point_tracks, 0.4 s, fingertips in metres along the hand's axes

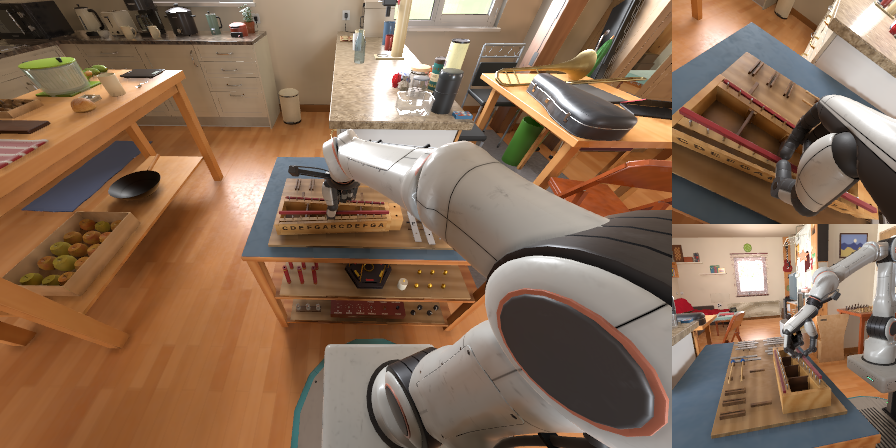R -17 -35 728, -9 75 65, 4 -65 76, 0, tips 24 55 155, 26 78 157, 9 63 90, -14 60 80, -31 59 73. Base. Head 0 48. Camera 1349, 0 -67 -74
0: (332.7, 179.7, 0.650)
1: (329.5, 214.1, 0.721)
2: (329.9, 210.3, 0.736)
3 thumb: (0.024, 0.055, 0.155)
4 index: (0.026, 0.078, 0.157)
5 middle: (0.009, 0.063, 0.090)
6 ring: (-0.014, 0.060, 0.080)
7 little: (-0.031, 0.059, 0.073)
base: (0.000, 0.000, 0.000)
head: (0.001, 0.836)

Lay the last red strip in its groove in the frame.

0: (332.3, 181.6, 0.651)
1: (329.2, 216.0, 0.721)
2: (329.6, 212.2, 0.736)
3 thumb: (0.024, 0.060, 0.152)
4 index: (0.027, 0.072, 0.153)
6 ring: (-0.014, 0.061, 0.080)
head: (0.003, 0.837)
